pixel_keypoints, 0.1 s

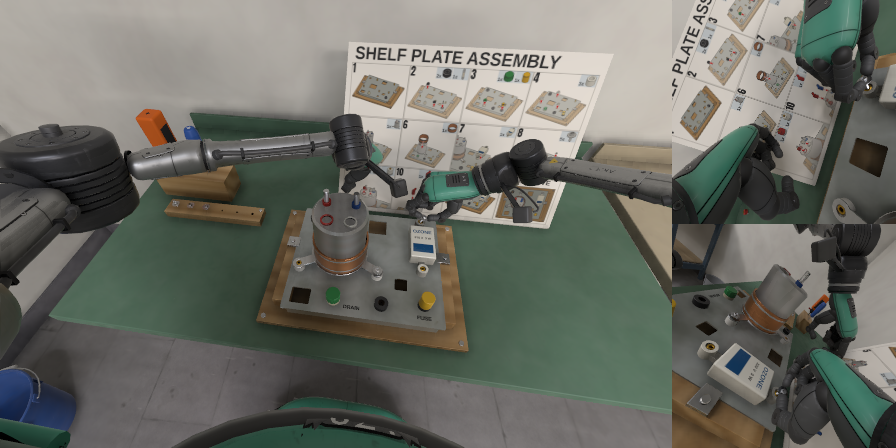R 190 -13 628, -21 54 81, -97 -24 -9, 4, tips 18 33 107, 18 59 108, 6 44 66, -10 41 59, -22 41 53. L 45 -96 642, -26 42 87, -62 62 -48, 16, tips 17 -25 106, 17 -69 107, 6 -43 74, -10 -40 66, -22 -39 60. Base. Head 8 48. Camera 559, -1 -62 -78

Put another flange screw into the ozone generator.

R606435500588491499580489503t500503498i501495498m500500500r500500500l501500499 L539384500513443497524428502t500500500i500500500m500500500r500500500l500500500 B500500500
